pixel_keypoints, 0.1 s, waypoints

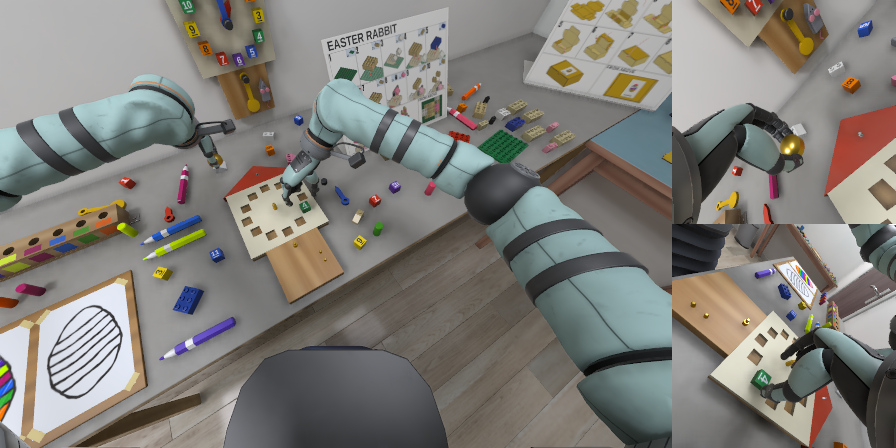R -77 -60 506, 0 49 87, -88 41 -23, 29, tips 13 11 105, 13 69 106, 5 37 62. L -287 -153 523, 1 50 86, 47 76 -45, 26, tips 13 -20 104, 20 -58 105, 6 -59 105. Base. Head 0 45. Camera 1237, 0 -50 -87

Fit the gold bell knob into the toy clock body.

R439399393471454422434473408t500479498i500521498m500499500 L392334563416406563407398540t501487497i499507498m500506498 B500500500 E499500
